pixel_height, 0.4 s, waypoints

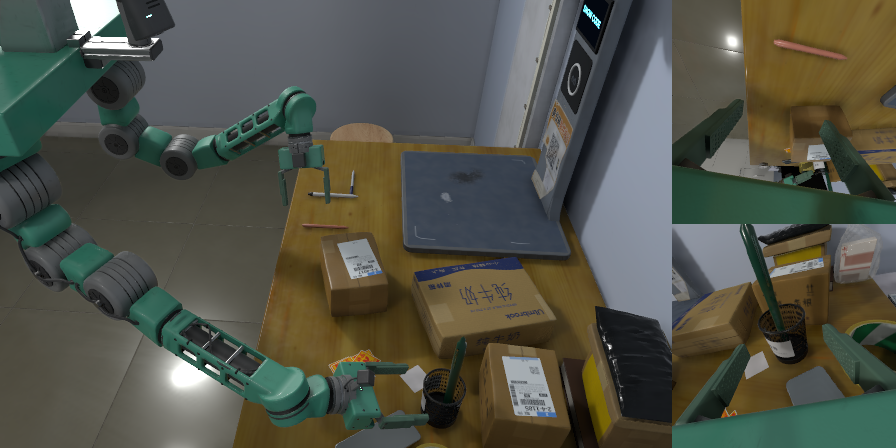R 139 872 551, 93 31 22, 23 0 -97, 99. L -80 835 1104, 9 90 -43, 99 -14 -9, 104. Base. Camera 963, 0 64 77, 100 0 0

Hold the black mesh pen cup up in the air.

R444393062500499500500 L306199129 B500500500
